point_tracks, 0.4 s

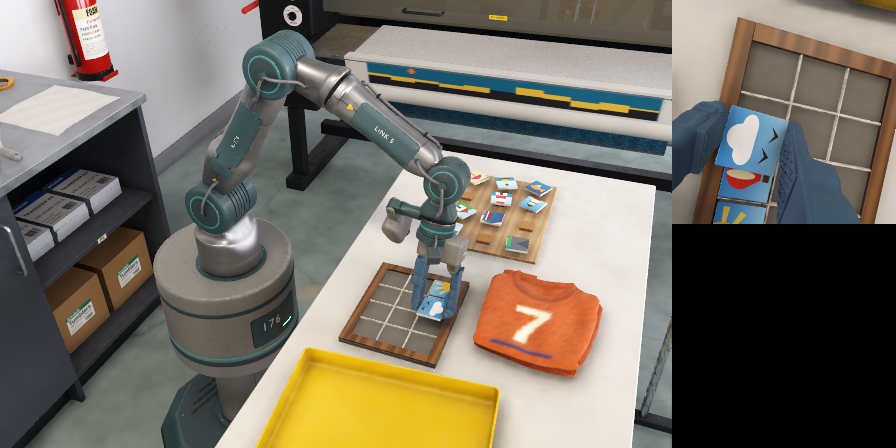R 161 150 1268, -15 92 37, -89 -29 36, 46. Base. Camera 915, -4 -82 -58
0: (432.0, 244.8, 1.224)
1: (435.8, 307.5, 1.256)
2: (403.2, 296.0, 1.280)
base: (0.000, 0.000, 0.000)

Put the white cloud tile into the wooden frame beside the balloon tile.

0: (432.1, 251.4, 1.223)
1: (432.5, 313.7, 1.256)
2: (401.3, 302.7, 1.274)
